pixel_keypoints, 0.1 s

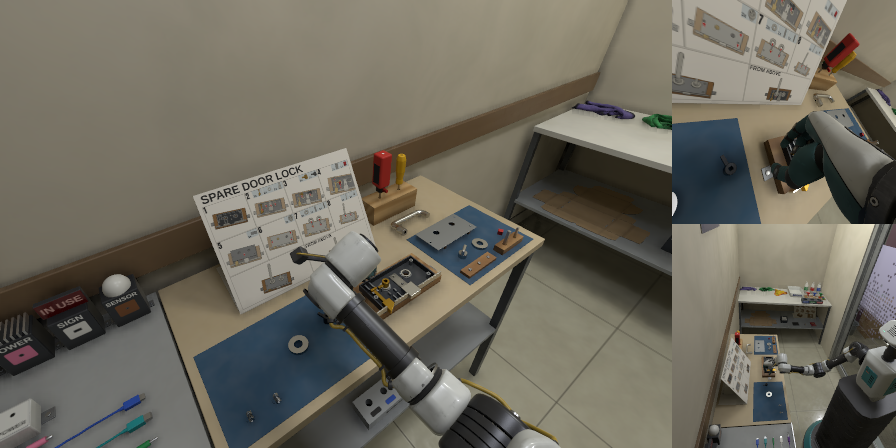R 34 146 744, 1 79 61, 16 -60 78, 15, tips 15 25 124, 15 68 125, 6 43 74, -10 40 66, -21 40 59. Base. Camera 1452, -3 -79 -61

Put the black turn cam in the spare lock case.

R499547488497613491504597488t500500500i500500500m500500500r500500499l500500500 B500500500
